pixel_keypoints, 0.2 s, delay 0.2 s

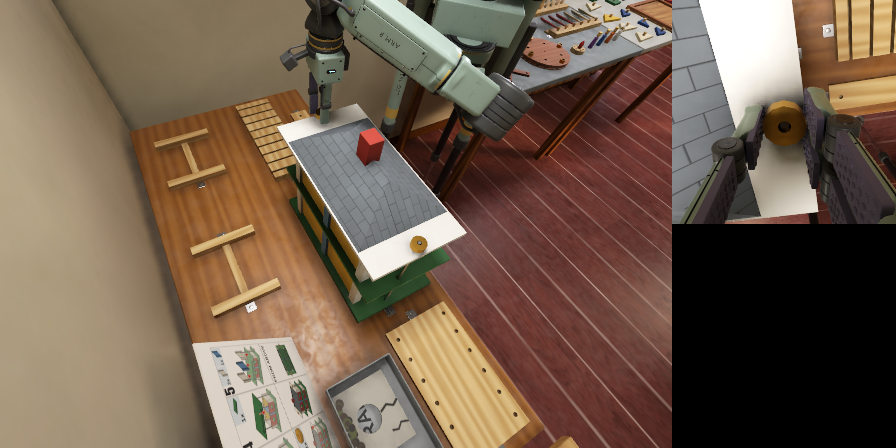R -33 -256 719, -8 54 84, -33 -81 48, 27. Base. Camera 771, 7 -54 -84

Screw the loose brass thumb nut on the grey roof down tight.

R487253500481337503491323498 B500500500
